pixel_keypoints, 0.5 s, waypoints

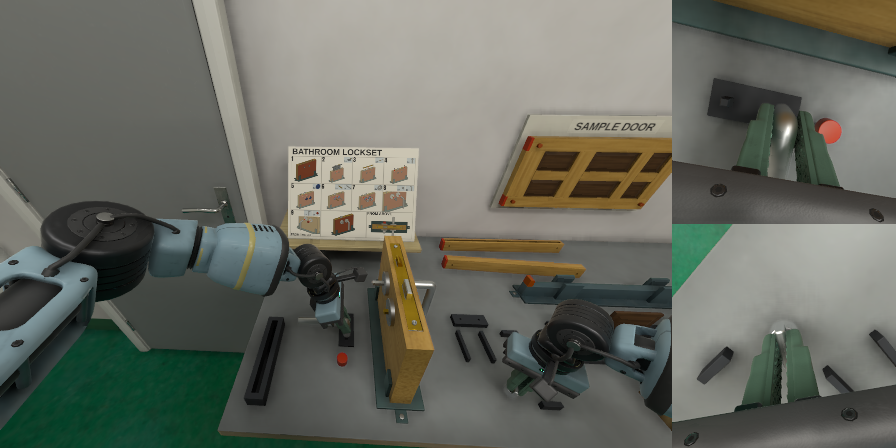R 378 338 502, -5 82 57, -84 -34 42, 7. L 23 246 594, 36 78 51, -4 56 -83, 19. Base. Head 2 35. Camera 1429, 0 -82 -57

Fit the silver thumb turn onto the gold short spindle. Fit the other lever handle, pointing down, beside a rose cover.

R721680537674734491664720488 L474566524506618493508607468 B500500500 E500500
